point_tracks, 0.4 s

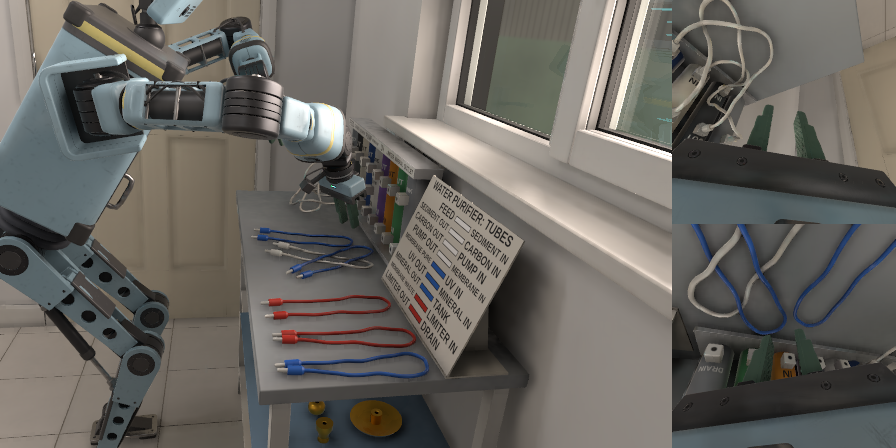R 31 -10 1305, 18 82 55, -66 -31 68, 28. L -171 -243 1571, 21 69 69, -84 -24 49, 28. Base. Camera 524, 8 -93 -35
0: (339.1, 175.6, 1.240)
1: (354.9, 222.1, 1.289)
2: (341.1, 216.0, 1.322)
10: (263.3, 103.3, 1.488)
11: (269.3, 137.1, 1.583)
12: (282.3, 139.9, 1.559)
base: (0.000, 0.000, 0.000)

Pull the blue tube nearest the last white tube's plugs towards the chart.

0: (338.0, 183.9, 1.246)
1: (353.7, 229.9, 1.295)
2: (340.0, 223.6, 1.328)
10: (262.9, 103.3, 1.488)
11: (269.0, 137.1, 1.583)
12: (282.0, 139.8, 1.559)
